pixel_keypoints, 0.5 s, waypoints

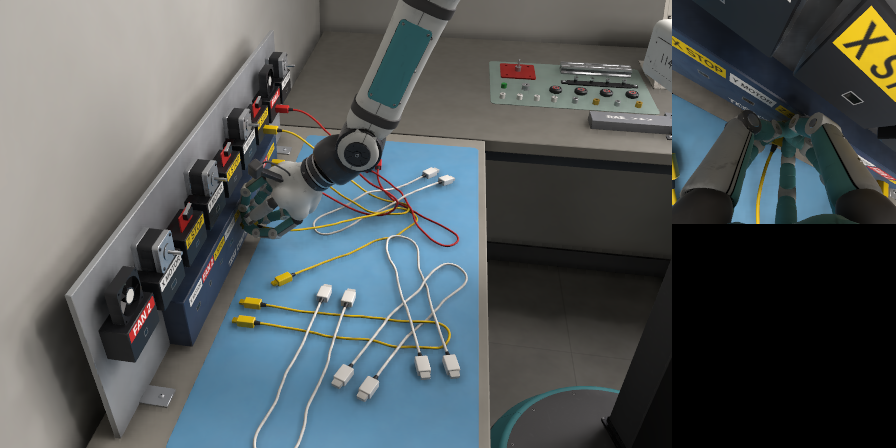R -148 -8 1085, -74 46 49, 37 -33 87, 4, tips 0 -7 141, 6 -1 141, 5 8 142, -2 13 144, -10 -9 143. Camera 688, -1 -81 -59

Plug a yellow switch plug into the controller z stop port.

R467450504409496497417488502t500491506i511495507m504506505r495502504l494502504
